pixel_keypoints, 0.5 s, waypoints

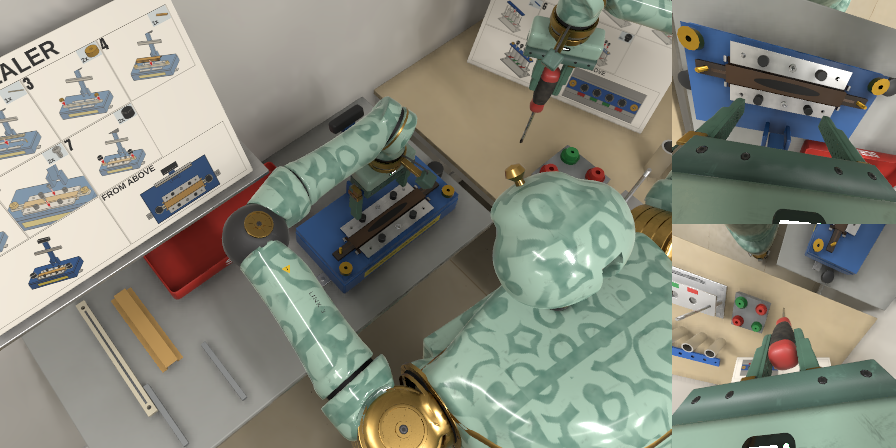R 361 -240 1066, 0 49 87, -96 -26 14, 29. L 81 -53 1162, -1 49 87, -77 55 -32, 104. Base. Camera 1096, 1 -49 -87

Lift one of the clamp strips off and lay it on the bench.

R730212500713292502701289498 L545416525516496524564443522 B500500500
